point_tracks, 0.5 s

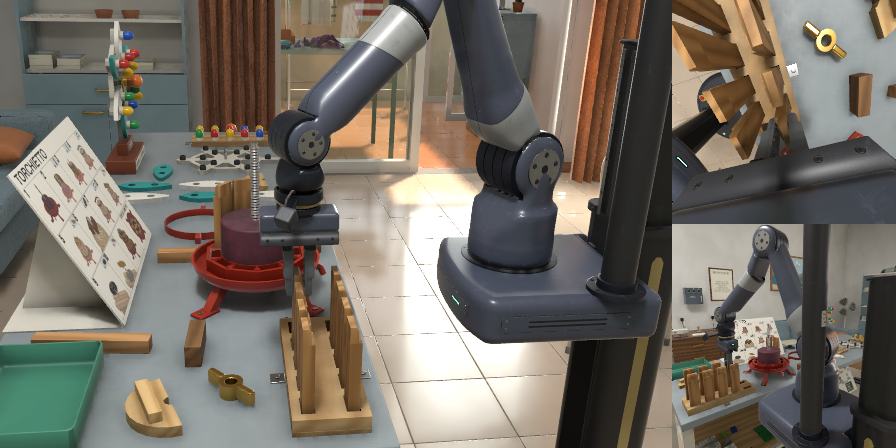R -55 92 1078, -2 94 35, -99 3 -13, 15. Base. Camera 587, 2 -94 -35
0: (297.8, 208.6, 1.036)
1: (309.5, 284.7, 1.080)
2: (285.8, 285.7, 1.075)
base: (0.000, 0.000, 0.000)

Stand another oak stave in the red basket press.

0: (274.9, 168.4, 1.028)
1: (282.1, 246.2, 1.074)
2: (269.0, 248.0, 1.066)
base: (0.000, 0.000, 0.001)
